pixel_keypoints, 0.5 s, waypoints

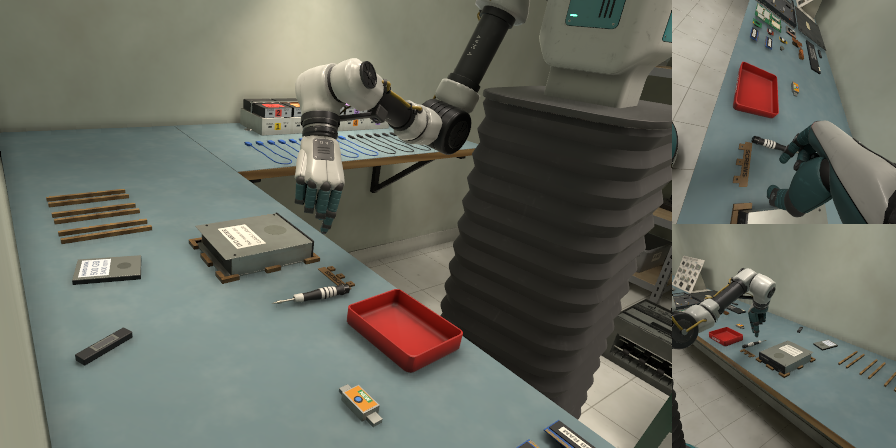R -22 -6 816, -14 88 46, 15 48 -87, 20, tips 15 20 124, 15 67 125, 6 44 73, -10 40 66, -21 39 59. Base. Camera 1226, 9 -91 -40

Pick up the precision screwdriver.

R514432440501531431511545437t500504500i500503500m500500500r500500500l500500501 B500500500
